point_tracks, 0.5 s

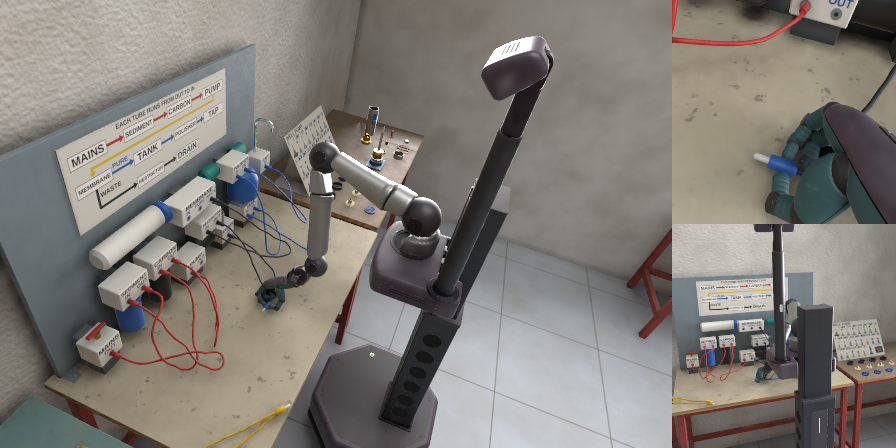R -237 286 1477, -32 92 23, -89 -37 26, 5, tips 18 32 106, 18 60 108, 6 43 74, -10 40 66, -21 39 59. Base. Camera 1161, 14 -78 -62
0: (275.7, 275.4, 1.450)
1: (268.7, 308.3, 1.474)
2: (262.6, 305.2, 1.481)
3: (0.018, 0.032, 0.106)
4: (0.018, 0.060, 0.108)
5: (0.006, 0.043, 0.074)
6: (-0.010, 0.040, 0.066)
7: (-0.021, 0.039, 0.059)
base: (0.000, 0.000, 0.000)

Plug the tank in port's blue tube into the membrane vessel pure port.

0: (275.6, 275.7, 1.451)
1: (268.4, 308.4, 1.475)
2: (263.3, 306.1, 1.480)
3: (0.022, 0.063, 0.085)
4: (0.026, 0.031, 0.085)
5: (0.007, 0.043, 0.071)
6: (-0.010, 0.040, 0.063)
7: (-0.021, 0.039, 0.057)
